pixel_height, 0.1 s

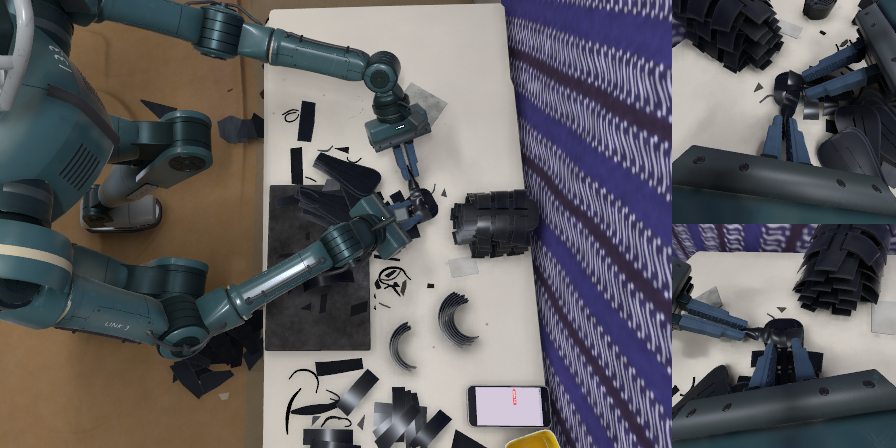R 110 1261 426, 61 63 48, 58 6 -81, 23. L 113 1258 510, 27 73 -62, -93 4 -36, 8. Camera 1279, -2 95 31, 100 2 0

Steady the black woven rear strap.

R406220000496502504502 L408163020501498501498
